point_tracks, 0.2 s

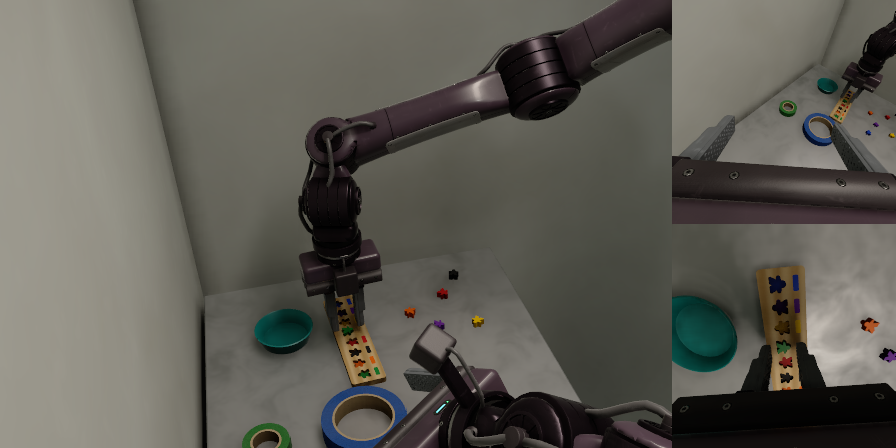R 16 143 1172, 10 84 54, 97 -20 13, 27. L 36 176 698, -55 11 83, 69 -49 53, 110. Camera 781, -10 -84 -53
0: (337.7, 252.8, 1.108)
1: (330.4, 321.3, 1.169)
2: (360.9, 314.4, 1.175)
10: (467.1, 433.5, 0.598)
11: (420.7, 375.7, 0.732)
12: (324.0, 466.4, 0.663)

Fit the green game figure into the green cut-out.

0: (338.8, 258.3, 1.112)
1: (331.1, 326.2, 1.173)
2: (361.5, 319.4, 1.180)
10: (467.7, 433.1, 0.599)
11: (421.1, 375.4, 0.732)
12: (324.3, 465.9, 0.663)
